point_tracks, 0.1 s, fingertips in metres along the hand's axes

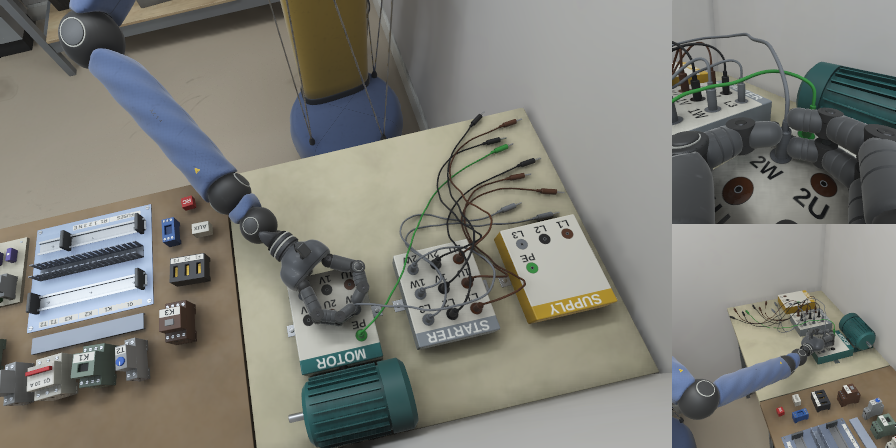R 42 163 765, 77 61 -21, -64 70 -30, 3, tips 0 -13 157, 15 12 159, -15 13 160. Camera 846, -9 -39 -92
0: (309.8, 268.1, 0.790)
1: (360.3, 302.8, 0.768)
2: (352.7, 312.1, 0.761)
3 thumb: (0.000, -0.013, 0.157)
4 index: (0.015, 0.012, 0.159)
5 middle: (-0.015, 0.013, 0.160)

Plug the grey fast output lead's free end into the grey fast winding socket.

0: (309.7, 268.4, 0.790)
1: (359.7, 303.8, 0.769)
2: (353.2, 311.7, 0.763)
3 thumb: (0.000, -0.008, 0.153)
4 index: (0.015, 0.008, 0.156)
5 middle: (-0.015, 0.007, 0.156)
